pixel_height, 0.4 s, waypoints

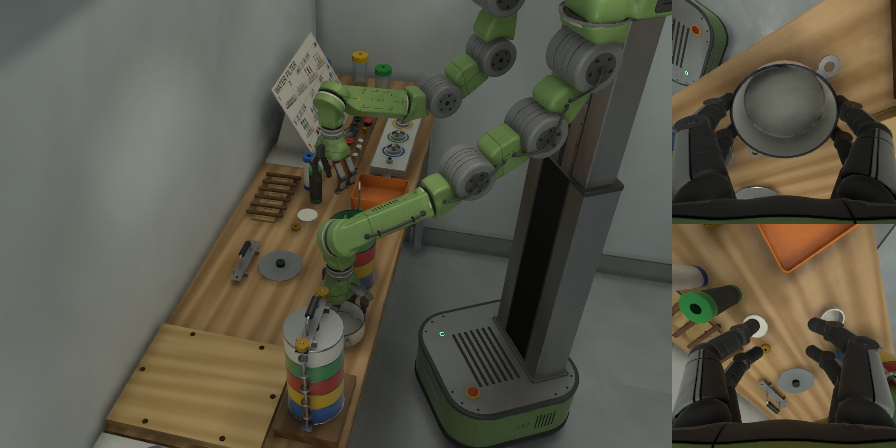R -15 1084 1508, 1 100 0, 72 0 -70, 53, tips 19 -34 147, 18 35 147, -18 35 147, -18 -35 147. L 2 1184 1095, 0 100 0, -67 0 -74, 106, tips 19 61 147, 18 -60 147, -18 -60 147, -18 61 147. Base. Camera 1224, 0 63 77, 100 1 0

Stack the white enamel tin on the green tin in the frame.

R332180140500500501499t500500500i500501500m500501500r500499500 L339299104499500501485t500492501i500514502m500516502r500483502 B500500500
